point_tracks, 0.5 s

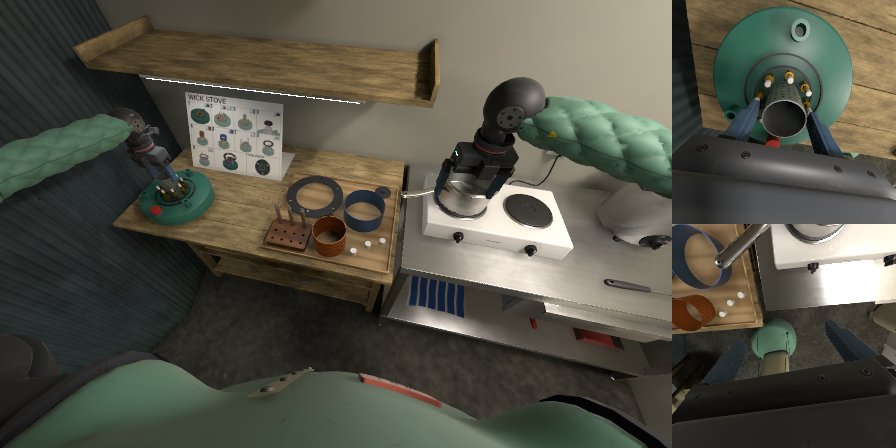R 306 -78 601, 0 60 80, 100 7 -5, 110. L -618 -171 910, 1 60 80, 97 18 -14, 66. Base. Camera 1557, 0 -60 -80
0: (487.1, 148.2, 0.505)
1: (435.2, 188.7, 0.605)
2: (490.9, 192.2, 0.597)
10: (143.7, 148.0, 0.814)
11: (174.7, 177.6, 0.904)
12: (153.8, 174.0, 0.916)
base: (0.000, 0.000, 0.000)

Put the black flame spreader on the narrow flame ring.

0: (487.2, 148.2, 0.505)
1: (435.3, 188.7, 0.604)
2: (490.9, 192.2, 0.597)
10: (139.9, 139.8, 0.789)
11: (172.1, 171.1, 0.879)
12: (150.6, 167.5, 0.891)
